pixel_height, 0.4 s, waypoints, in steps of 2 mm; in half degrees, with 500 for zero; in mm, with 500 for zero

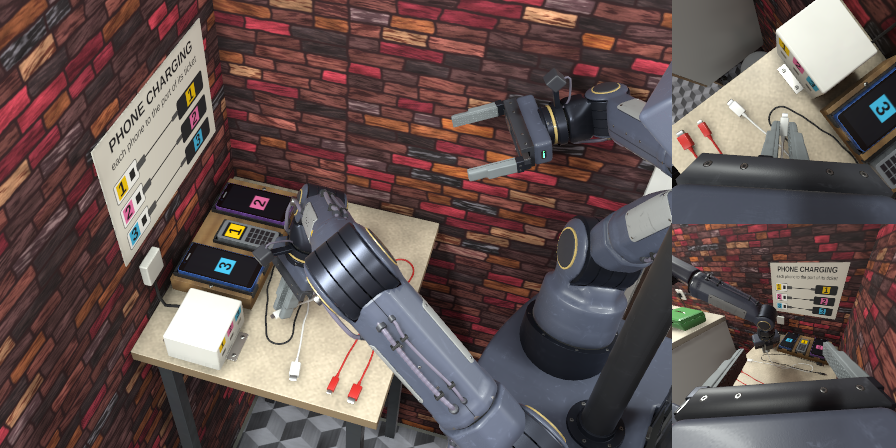R 212 815 928, -96 25 -9, -11 -7 99, 110. L -87 1083 807, -30 94 -17, -50 0 87, 11. Camera 1997, 0 73 68, 100 0 0

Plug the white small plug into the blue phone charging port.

R466145591500500500500 L286284456501569500489
